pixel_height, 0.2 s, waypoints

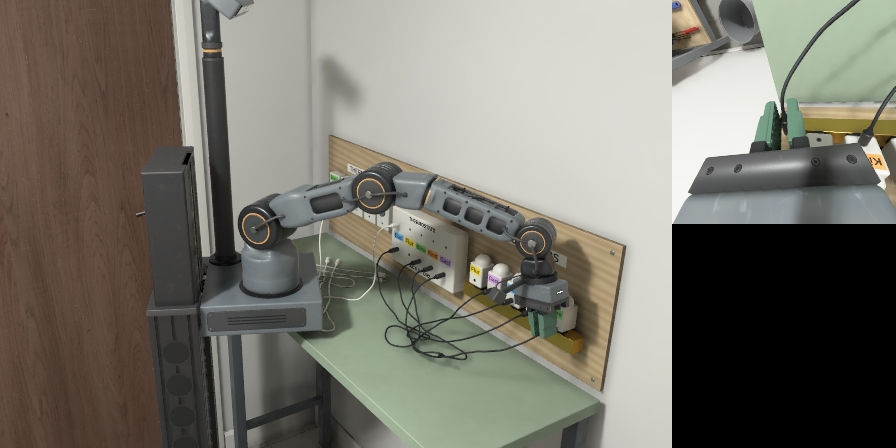R 414 668 1185, 13 98 -16, -51 21 84, 12. Base. Camera 837, 0 35 94, 100 0 0

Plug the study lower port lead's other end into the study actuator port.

R544329165500498500488 B501500500
